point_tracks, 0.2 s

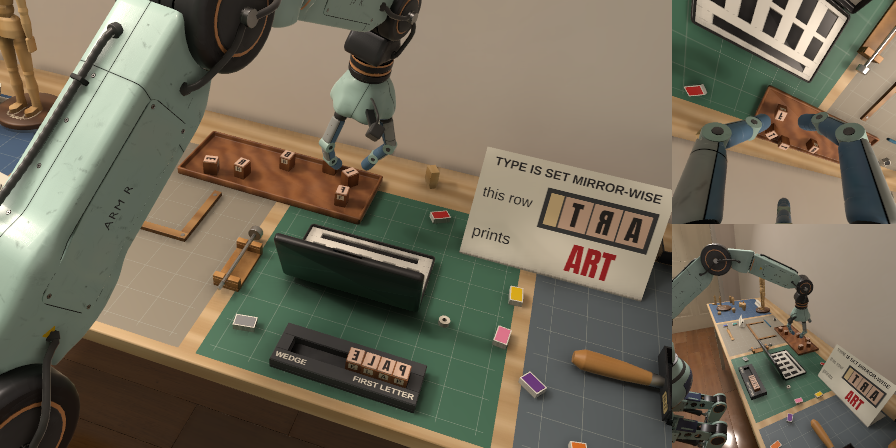R 23 -106 1009, -15 69 70, -91 -37 17, 94, tips 0 -26 147, 23 14 146, -98 56 127. Base. Camera 694, 7 -76 -64
0: (364.3, 89.0, 0.924)
1: (384.6, 167.3, 0.999)
2: (316.5, 141.3, 1.018)
3: (0.000, -0.026, 0.147)
4: (0.023, 0.014, 0.146)
5: (-0.098, 0.056, 0.127)
base: (0.000, 0.000, 0.000)

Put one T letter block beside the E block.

0: (361.5, 85.5, 0.973)
1: (381.9, 154.6, 1.060)
2: (312.8, 139.0, 1.058)
4: (0.024, 0.014, 0.146)
5: (-0.098, 0.056, 0.126)
